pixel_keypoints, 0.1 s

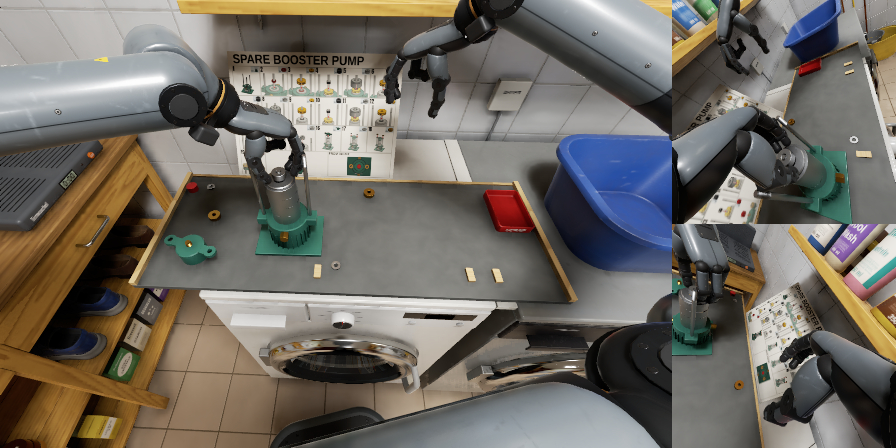R 139 -223 521, 1 62 78, -74 -53 43, 67, tips 16 5 124, 27 88 125, 6 89 125, -13 41 67. L -101 -92 508, 0 63 77, -83 43 -35, 32, tips 17 -23 124, 26 -72 125, 6 -71 125, -13 -40 65. Base. Head -12 52. Camera 546, 0 -62 -78

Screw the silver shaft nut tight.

R591201499598329497555303501t500499500i500500500m500500500r500500500 L429324498432432490452409506t500500500i500500500m500500500r500500500 B500500500
